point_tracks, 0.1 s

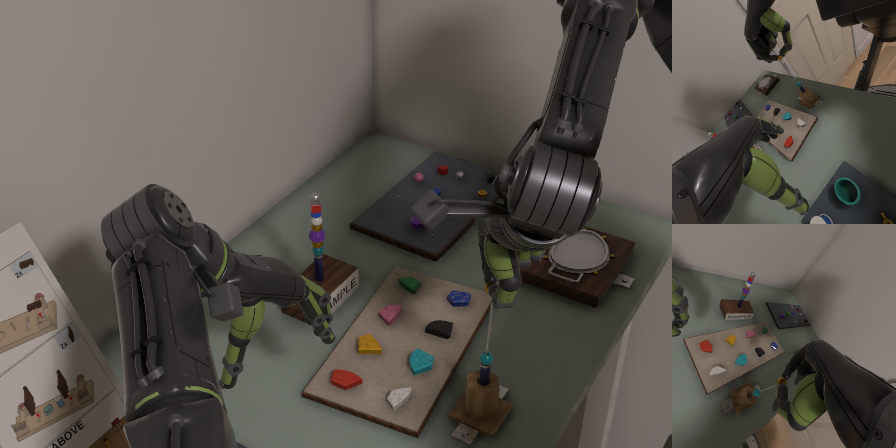R 167 72 952, 3 82 57, -6 -57 82, 2, tips 18 34 106, 18 57 108, 7 45 65, -10 42 57, -22 41 53. L -61 136 946, 5 82 57, -83 35 -44, 96, tips 15 12 123, 21 -106 124, 4 -106 125, -13 -107 122, -28 -104 102. Base. Camera 789, -3 -82 -57
0: (502.2, 195.9, 0.883)
1: (496.2, 298.2, 0.943)
2: (491.9, 285.0, 0.961)
3: (0.018, 0.034, 0.106)
4: (0.018, 0.057, 0.108)
5: (0.007, 0.045, 0.065)
6: (-0.010, 0.042, 0.057)
7: (-0.022, 0.041, 0.053)
10: (266.2, 261.1, 0.878)
11: (228.2, 376.5, 0.921)
12: (323.2, 330.4, 0.972)
13: (0.015, 0.012, 0.123)
14: (0.021, -0.106, 0.124)
15: (0.004, -0.106, 0.125)
16: (-0.013, -0.107, 0.122)
17: (-0.028, -0.104, 0.102)
base: (0.000, 0.000, 0.000)

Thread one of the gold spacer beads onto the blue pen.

0: (503.4, 199.6, 0.887)
1: (497.2, 300.6, 0.947)
2: (493.3, 288.6, 0.964)
3: (0.018, 0.036, 0.105)
4: (0.019, 0.053, 0.106)
6: (-0.010, 0.043, 0.057)
7: (-0.021, 0.041, 0.053)
10: (266.3, 261.0, 0.879)
11: (228.2, 376.5, 0.921)
12: (323.3, 330.4, 0.972)
